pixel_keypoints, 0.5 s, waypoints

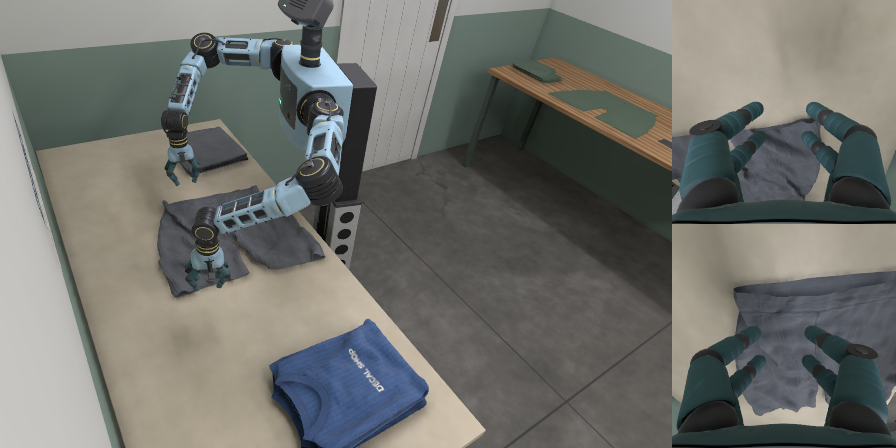R -539 -163 1669, -5 80 60, 91 -21 35, 44, tips 19 -31 131, 19 29 131, -19 29 130, -19 -29 131. L -360 159 1316, -18 72 67, -94 9 -34, 44, tips 19 31 131, 19 -29 130, -19 -29 130, -19 29 131. Base. Camera 1148, 12 -76 -64

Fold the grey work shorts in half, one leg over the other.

R337402508334448510348443509t500504500i500496499m500497500r500503500 L352536543345583538364577538t500497500i500503500m500503500r500496499 B500500500
